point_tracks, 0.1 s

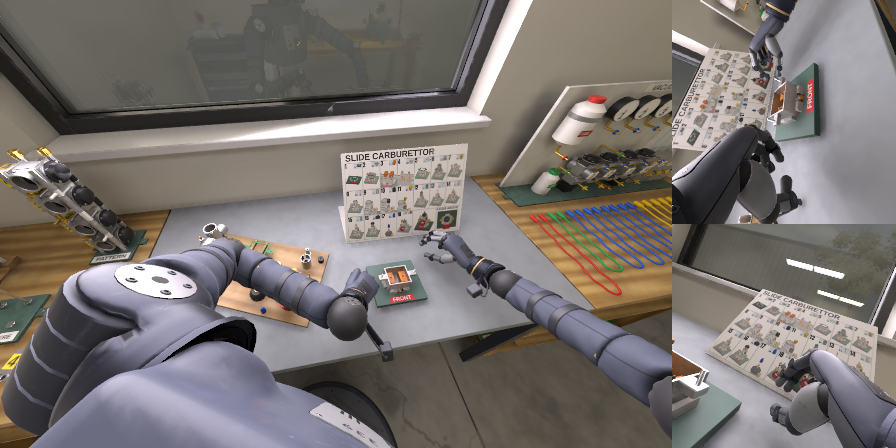R 288 79 715, -52 13 85, -24 -97 1, 23, tips 15 28 124, 23 65 125, 6 66 125, -10 41 66, -22 39 59. L 55 195 620, -25 38 89, -69 58 -44, 10, tips 17 -29 106, 18 -65 108, 6 -43 74, -10 -40 66, -21 -39 60. Base. Head 32 48. Camera 632, 0 -67 -74
0: (462.8, 246.1, 0.613)
1: (426.9, 254.4, 0.715)
2: (423.6, 241.3, 0.715)
3: (0.015, 0.028, 0.124)
4: (0.023, 0.065, 0.125)
5: (0.006, 0.066, 0.125)
6: (-0.010, 0.041, 0.066)
7: (-0.022, 0.039, 0.059)
10: (371.9, 287.9, 0.513)
11: (351.3, 297.1, 0.614)
12: (358.3, 289.5, 0.627)
13: (0.017, -0.029, 0.106)
14: (0.018, -0.065, 0.108)
15: (0.006, -0.043, 0.074)
16: (-0.010, -0.040, 0.066)
17: (-0.021, -0.039, 0.060)
base: (0.000, 0.000, 0.000)
head: (0.566, 0.838)

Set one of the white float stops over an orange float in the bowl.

0: (462.8, 246.0, 0.613)
1: (426.9, 254.3, 0.715)
2: (423.6, 241.3, 0.715)
5: (0.006, 0.065, 0.125)
7: (-0.021, 0.039, 0.059)
10: (359.3, 291.2, 0.523)
11: (340.5, 295.9, 0.628)
12: (348.5, 289.2, 0.639)
13: (0.017, -0.029, 0.107)
14: (0.017, -0.064, 0.108)
17: (-0.022, -0.039, 0.059)
